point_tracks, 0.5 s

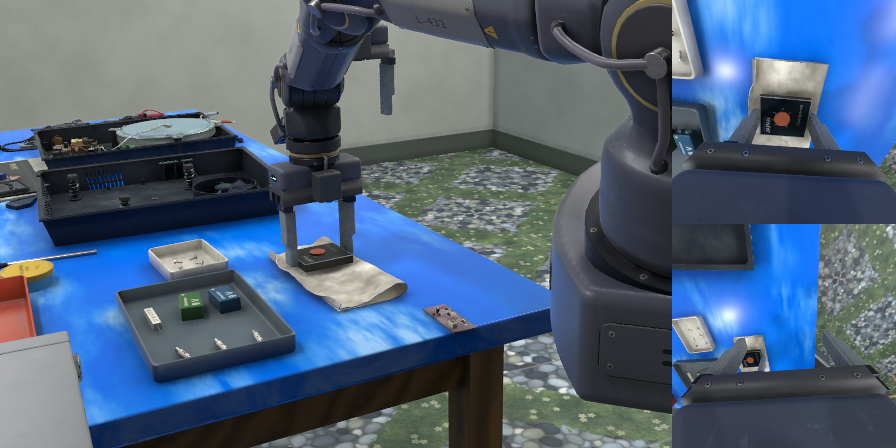R 20 -164 1217, 4 95 30, 91 -16 39, 110. L -21 35 1098, 5 95 30, 90 -17 40, 68. Camera 389, -5 -95 -30
0: (345.4, 25.3, 1.181)
1: (307.6, 115.0, 1.192)
2: (388.0, 105.1, 1.242)
10: (313.5, 160.3, 1.062)
11: (348.6, 243.7, 1.115)
12: (287.7, 256.0, 1.080)

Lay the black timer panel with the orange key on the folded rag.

10: (313.9, 166.3, 1.065)
11: (353.2, 248.2, 1.122)
12: (282.8, 262.4, 1.081)
